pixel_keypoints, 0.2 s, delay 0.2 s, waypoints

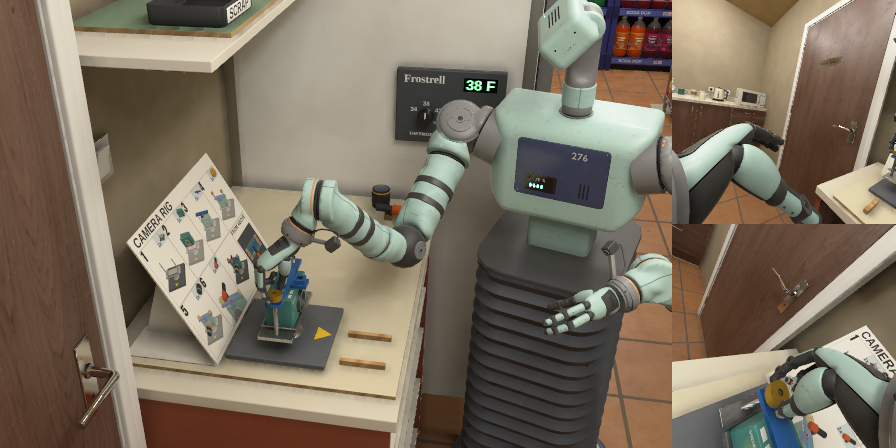R -116 132 1421, 1 88 48, -94 16 -28, 6, tips -1 27 105, 25 52 105, 5 38 60. L 375 160 1313, -87 31 38, 33 -22 92, 81, tips 13 10 103, 18 -89 104, 3 -89 105. Base. Camera 952, -1 -88 -48

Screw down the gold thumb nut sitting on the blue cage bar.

R435521500442602499432605501t516504498i487497498m500500499 L782607500 B500500500
